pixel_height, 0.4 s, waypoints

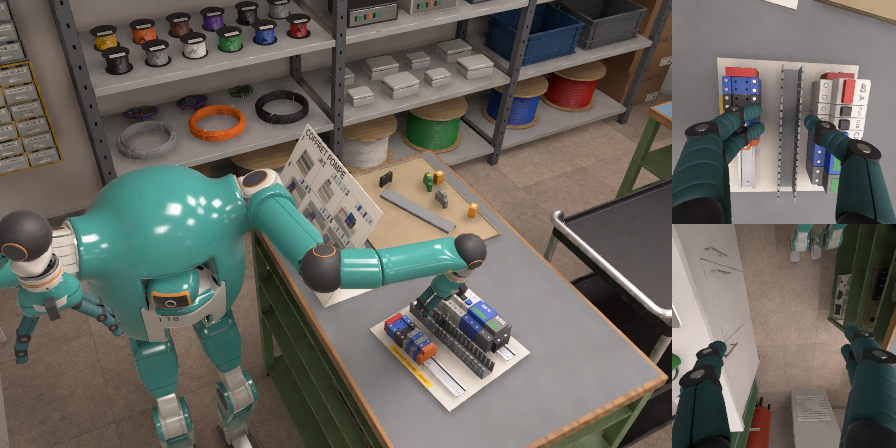R -420 830 624, 0 100 0, 89 0 45, 126, tips 0 -75 146, 12 74 147, -12 74 147. L 259 1100 948, -12 96 24, 81 -4 59, 45, tips 0 31 146, 12 -32 147, -12 -30 146. Base. Camera 1215, 1 67 74, 100 -2 0

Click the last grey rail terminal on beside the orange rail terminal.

R069338385 L439258112491551498501t500500500i500500500m500499500 B500500500
